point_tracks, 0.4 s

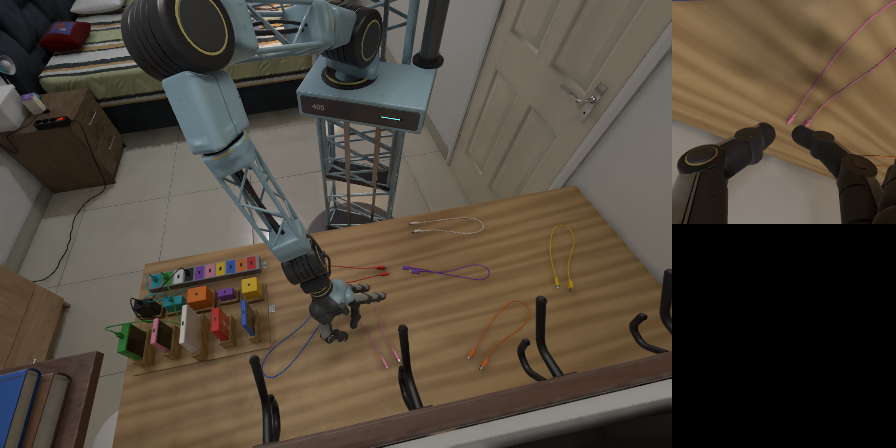R 32 285 876, 37 72 59, 65 -65 39, 17, tips 0 -22 176, 30 125 157, 0 19 178, -30 125 157. Camera 1016, -4 -58 -81
0: (330.0, 301.9, 0.806)
1: (342.4, 332.6, 0.869)
2: (351.0, 322.0, 0.883)
3: (0.000, -0.022, 0.176)
4: (0.030, 0.125, 0.157)
5: (0.000, 0.019, 0.178)
6: (-0.030, 0.125, 0.157)

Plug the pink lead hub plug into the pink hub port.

0: (366.7, 301.3, 0.834)
1: (375.8, 338.9, 0.872)
2: (387.0, 331.3, 0.881)
4: (0.030, 0.124, 0.158)
